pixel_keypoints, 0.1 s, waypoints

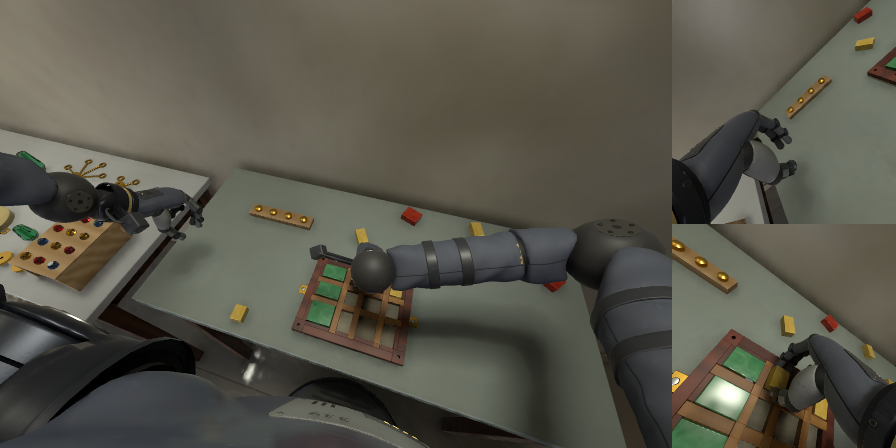R 56 124 647, -11 64 76, 29 -71 64, 30, tips 15 22 124, 23 67 126, 6 67 125, -10 42 56, -22 42 51. L -333 10 583, 0 60 80, -44 72 -54, 25, tips 15 -27 125, 24 -67 125, 6 -67 125, -10 -40 66, -21 -39 60. Base. Camera 634, 0 -60 -80

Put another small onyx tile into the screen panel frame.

R523539502518585517521566500t503528491i498486496m499488495r500500500l500500501 L323449499346514503358495496t500500500i500499500m500500500r500500500l501501500 B500500500
